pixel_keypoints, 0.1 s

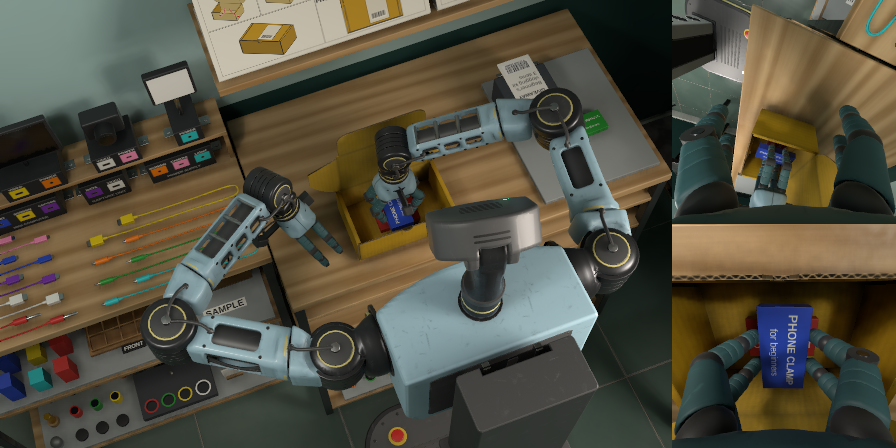R 124 -39 1864, 7 47 88, -94 32 -9, 47, tips 18 -31 131, 19 32 131, -19 31 131, -19 -33 131. L -51 19 1766, 32 37 87, -61 -62 49, 112, tips 19 66 132, 19 -66 131, -19 -66 131, -19 66 131. Base. Camera 2504, -8 -47 -88

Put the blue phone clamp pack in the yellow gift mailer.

R559406473577443475543462475t500493500i500507499m500507500r500493500 L452479499455483500494544500t500500500i500500500m500500500r500500500
